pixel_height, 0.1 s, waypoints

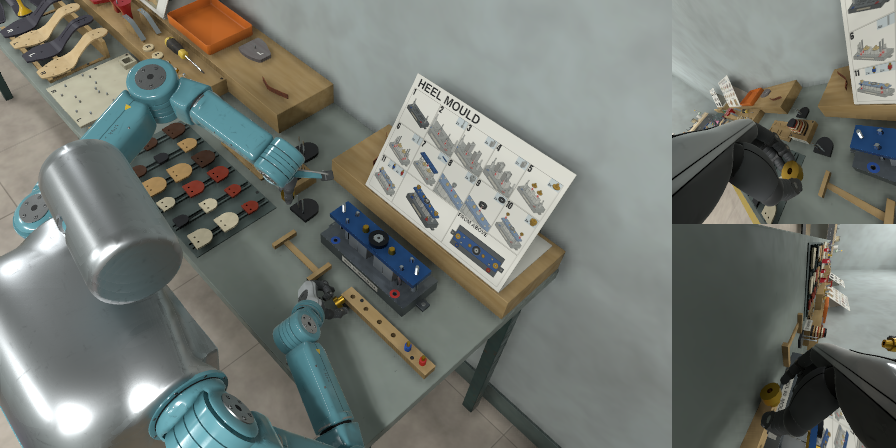R -5 1146 712, 68 64 36, -48 1 88, 29, tips 15 17 125, 16 77 125, 6 44 74. L -109 949 856, 0 100 0, 20 0 -98, 21, tips 16 -28 124, 25 -65 125, 7 -64 125. Base. Camera 1176, 0 78 63, 100 1 0

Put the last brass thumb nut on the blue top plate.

R335300025500499500499t500500500i500500500m501500500 L286191228500501500486t502486496i498509497m500505498 B501500500
